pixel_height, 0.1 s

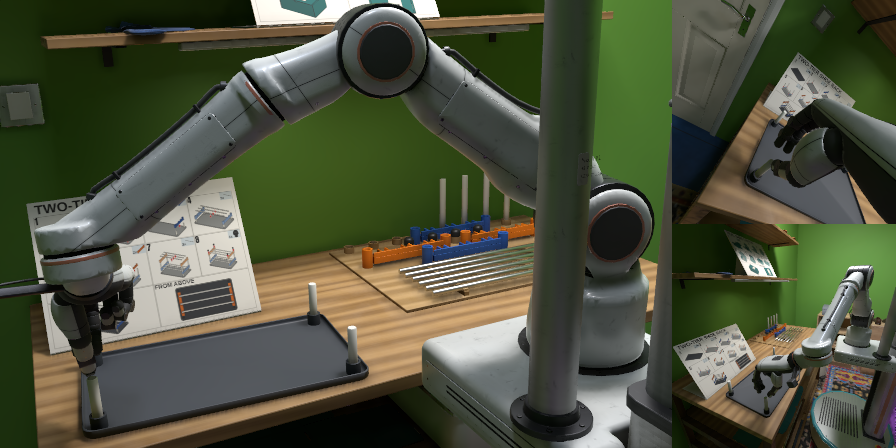R -388 469 934, -7 97 21, -31 -23 92, 22, tips 21 45 176, 34 88 178, 9 88 178, -14 57 93, -31 56 84. Base. Camera 602, -1 29 96, 100 4 0

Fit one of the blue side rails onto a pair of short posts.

R085344147500500499501t500499500i499501500m500500500r500500500l500500500 B500500500
